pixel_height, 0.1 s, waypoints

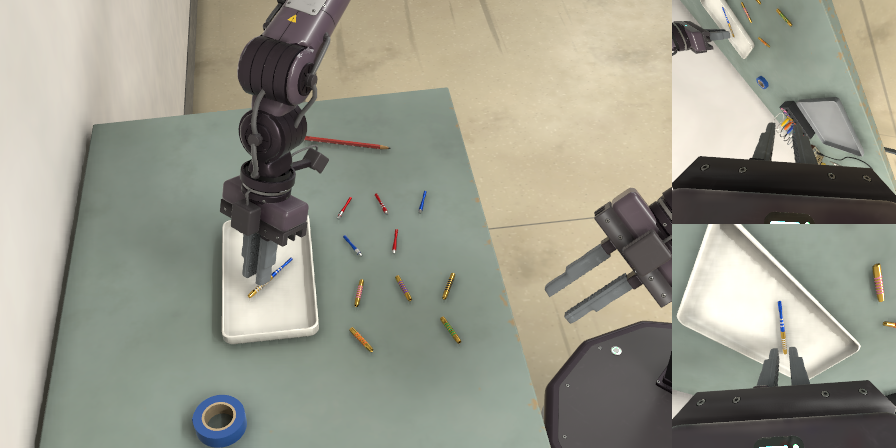R -169 917 873, -20 95 -24, 77 0 -64, 14. L 188 756 659, -80 57 -18, 55 60 -58, 24. Camera 955, -5 69 72, 100 7 0

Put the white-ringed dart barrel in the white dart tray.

R258224109500500500526 L566298199500500500500
